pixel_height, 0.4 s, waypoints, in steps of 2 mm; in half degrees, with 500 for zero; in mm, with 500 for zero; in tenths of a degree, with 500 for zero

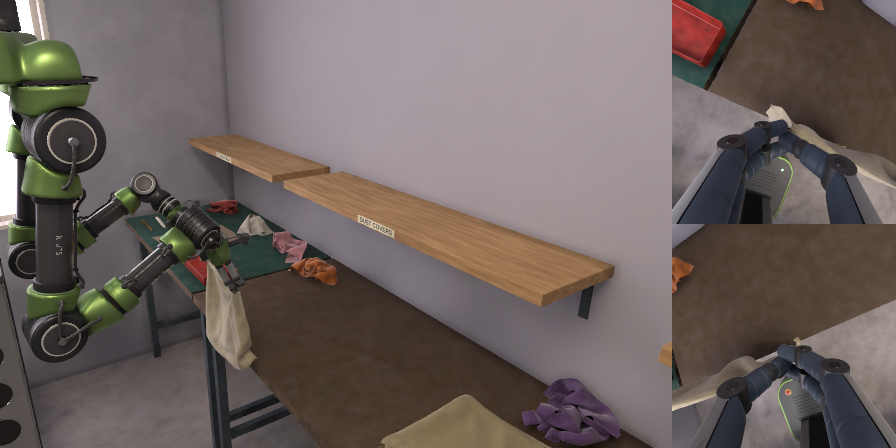R -254 588 1229, 32 91 25, 26 17 -95, 0, tips 0 -1 145, 12 2 146, -12 5 147. L -406 589 1453, 36 91 20, 78 -17 -61, 0, tips 0 3 143, 12 -5 147, -12 -1 144. Base. Camera 1607, 0 33 94, 100 0 0

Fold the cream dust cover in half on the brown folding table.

R242308470500499500501t500523486i500483491m500480490 L204272470500502501500t500480488i500521489m500513493 B500500500
